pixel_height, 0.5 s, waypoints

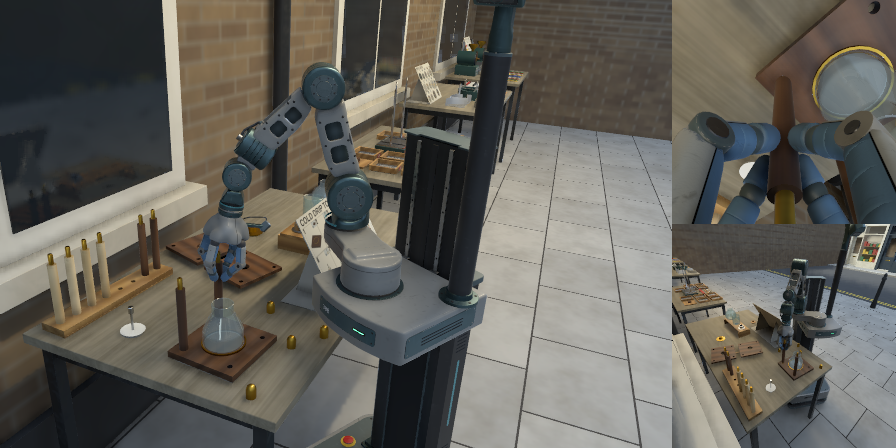R -259 666 1234, -18 98 -8, -36 -14 -92, 17, tips 0 -18 157, 18 0 157, 0 18 158, -18 0 157. Base. Camera 835, 2 39 92, 100 -6 0

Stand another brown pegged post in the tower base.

R218276156500500500485t500510495i486500493m500483491r514500493 B500500500
